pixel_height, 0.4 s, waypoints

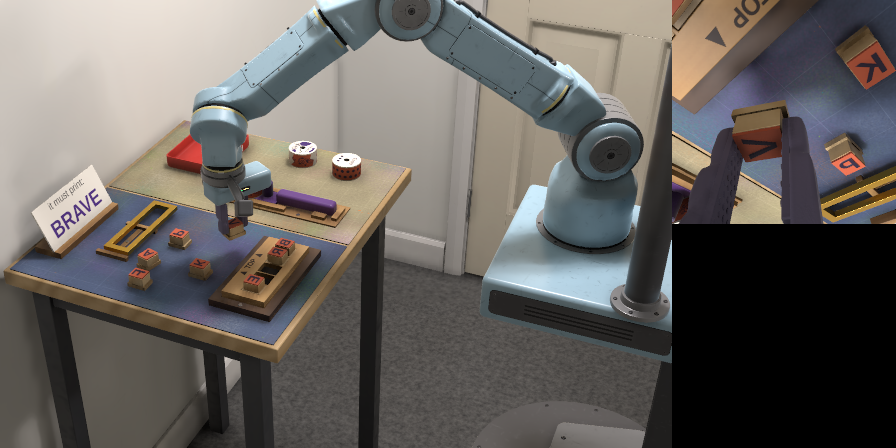R -176 921 1402, -1 100 1, -80 0 -60, 25. Base. Camera 991, 0 55 84, 100 0 0

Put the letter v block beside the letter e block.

R238233071500422500491 B499500500
